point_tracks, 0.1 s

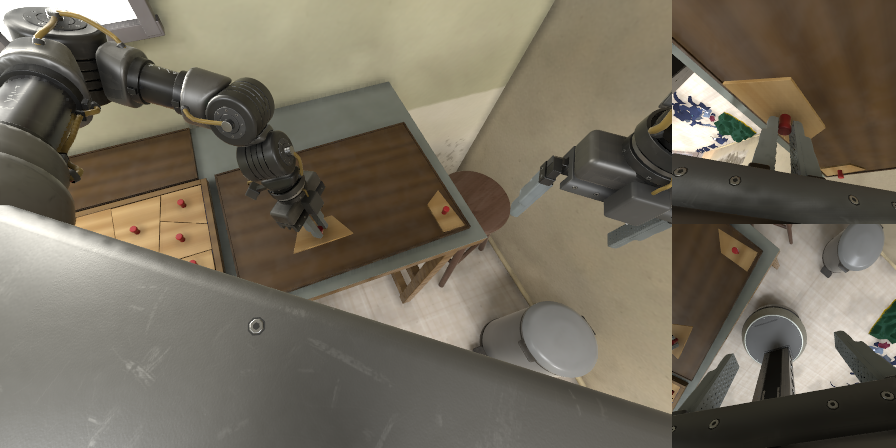R 295 -3 385, -1 46 89, 93 33 -17, 110. L -36 9 646, 37 57 73, 43 -80 41, 15. Base. Camera 667, 0 -46 -89
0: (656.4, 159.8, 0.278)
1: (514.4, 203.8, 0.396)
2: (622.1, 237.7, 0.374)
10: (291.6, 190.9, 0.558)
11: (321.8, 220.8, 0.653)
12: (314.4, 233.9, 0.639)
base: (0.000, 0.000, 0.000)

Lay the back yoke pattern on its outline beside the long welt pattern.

0: (656.5, 160.1, 0.278)
1: (514.4, 204.1, 0.395)
2: (622.3, 237.9, 0.374)
10: (261.2, 193.8, 0.555)
11: (295.2, 224.7, 0.649)
12: (288.4, 235.8, 0.637)
